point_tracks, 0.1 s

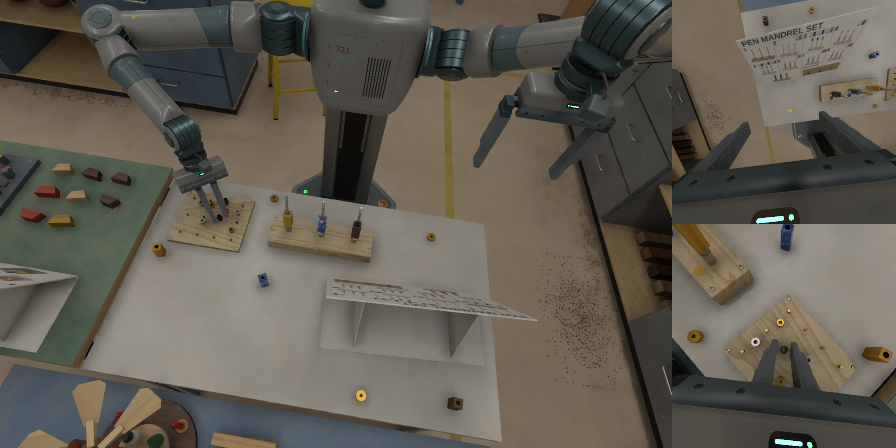R -340 -24 1039, 14 77 62, -85 42 -32, 23. L 326 -107 641, -7 52 85, -99 -16 2, 128. Base. Camera 1756, 7 -52 -85
0: (202.7, 179.9, 0.964)
1: (225.3, 211.6, 1.045)
2: (211.0, 217.7, 1.032)
10: (555.9, 111.3, 0.539)
11: (475.2, 157.2, 0.642)
12: (557.3, 170.0, 0.640)
base: (0.000, 0.000, 0.000)

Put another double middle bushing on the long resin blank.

0: (203.0, 180.3, 0.966)
1: (225.4, 212.0, 1.047)
2: (211.2, 218.1, 1.033)
10: (555.9, 111.2, 0.539)
11: (475.2, 157.1, 0.642)
12: (557.2, 170.0, 0.640)
